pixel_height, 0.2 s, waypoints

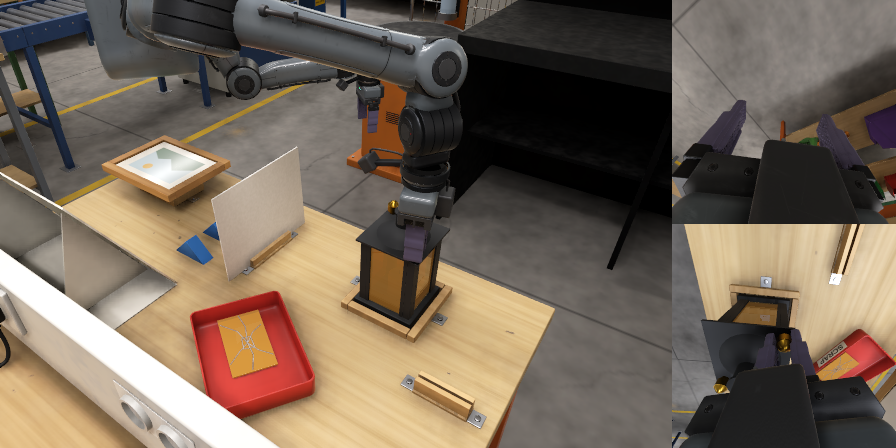R 123 510 630, -1 100 0, -32 0 -95, 20. L 93 682 1463, 0 100 0, 25 0 -97, 94. Base. Camera 684, 0 59 81, 100 1 0

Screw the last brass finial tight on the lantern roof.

R415246174500501500515 L366120002 B500500500
